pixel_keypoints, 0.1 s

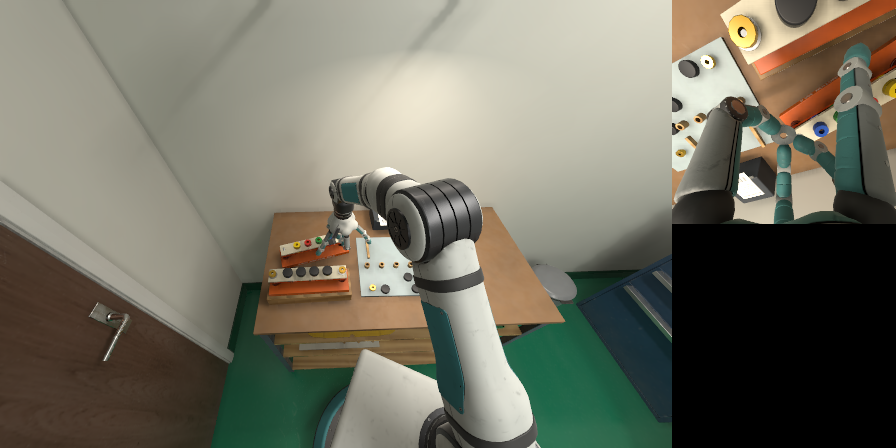R 23 63 902, 1 65 76, -26 -73 63, 23, tips 0 -20 132, 98 -31 141, 11 16 133, -11 16 132, -95 -30 143. Base. Camera 1738, 0 -65 -76

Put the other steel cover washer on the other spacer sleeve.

R490491504492526509490518498t500503498i505498496m499497498r501498499l500500500
